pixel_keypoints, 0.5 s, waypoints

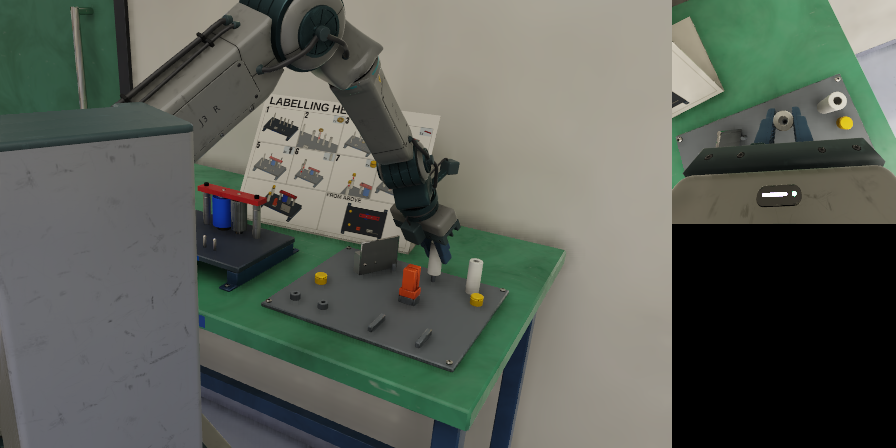R 186 53 1120, 35 66 66, 69 30 -66, 23. Base. Camera 497, 5 -93 -36

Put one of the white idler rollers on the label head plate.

R552406492564473489574478504 B500500500
